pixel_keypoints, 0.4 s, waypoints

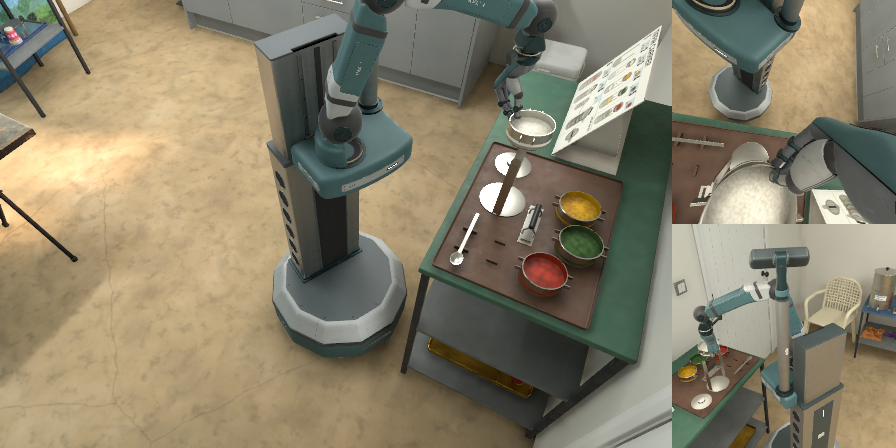R 452 -279 1148, 31 90 30, -35 -18 92, 1, tips 15 38 124, 22 54 126, 3 55 125. Base. Camera 1841, -4 -61 -79

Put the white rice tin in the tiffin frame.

R665267501678336505674337499t502513496i498491497m500496498
